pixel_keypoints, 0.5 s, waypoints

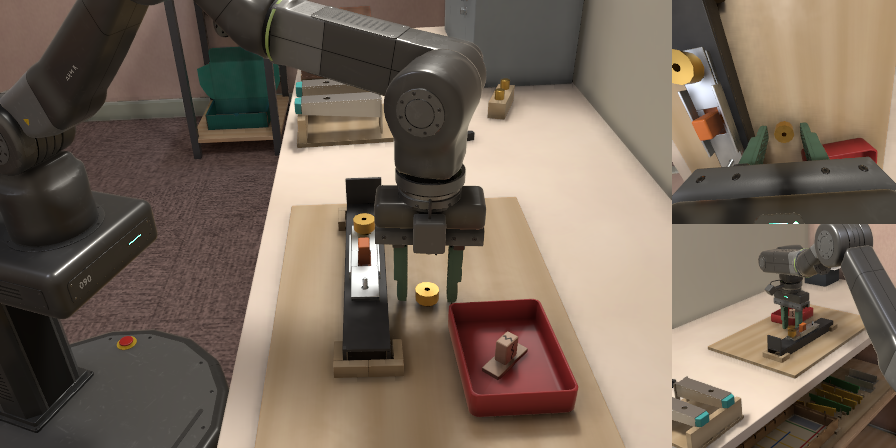R 102 72 720, 5 85 53, 99 2 -13, 44. Camera 482, -6 -84 -53

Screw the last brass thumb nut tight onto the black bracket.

R592457499572594497608595501
